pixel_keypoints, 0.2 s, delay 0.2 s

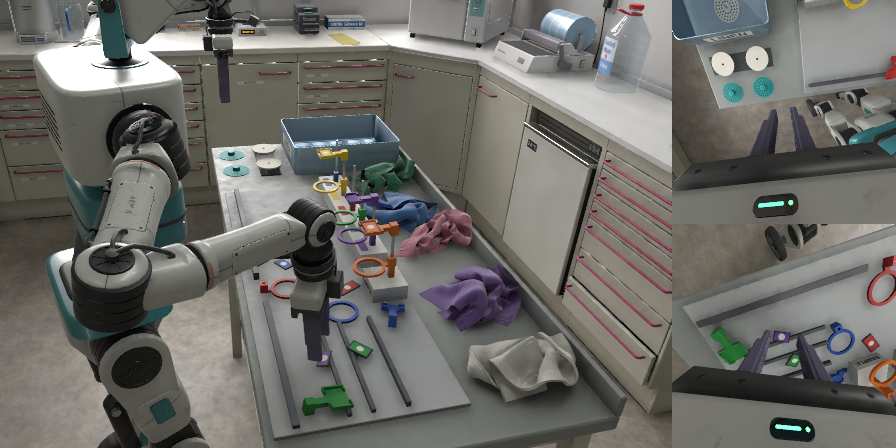R -30 204 1031, 3 80 60, 20 -59 78, 48. L -297 -341 1577, -3 87 49, 24 48 -84, 24. Base. Camera 738, 3 -87 -49

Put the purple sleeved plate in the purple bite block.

R478618513477713513486669512 L386240500 B500500500
